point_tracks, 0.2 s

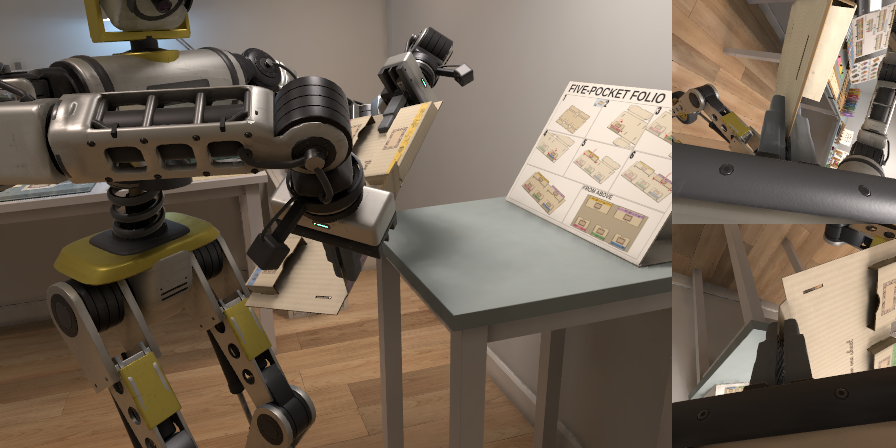R 13 47 600, 15 61 78, -90 -25 37, 3. L 82 -150 855, -42 76 -50, -53 -65 -54, 1. Camera 1191, -6 -94 -33
0: (328.8, 195.6, 0.506)
1: (356.1, 268.5, 0.596)
2: (336.9, 262.7, 0.604)
10: (413.4, 80.0, 0.915)
11: (383.7, 122.5, 0.849)
12: (390.2, 132.7, 0.860)

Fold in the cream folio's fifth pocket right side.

0: (330.0, 195.8, 0.505)
1: (374.0, 273.9, 0.587)
2: (322.0, 258.1, 0.611)
10: (413.4, 80.0, 0.915)
11: (383.8, 122.8, 0.849)
12: (389.9, 132.3, 0.860)
